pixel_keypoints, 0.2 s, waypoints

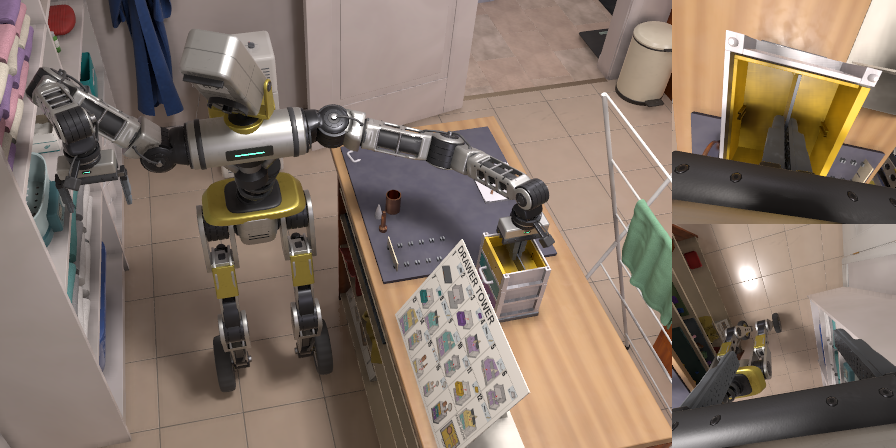R -503 -47 1547, 1 69 73, -98 15 -13, 110. L 448 75 1815, 0 68 73, -98 16 -15, 2. Base. Camera 1547, -1 -69 -73

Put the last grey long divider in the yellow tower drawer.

R250402500 L685496503674546503679545502 B500500500
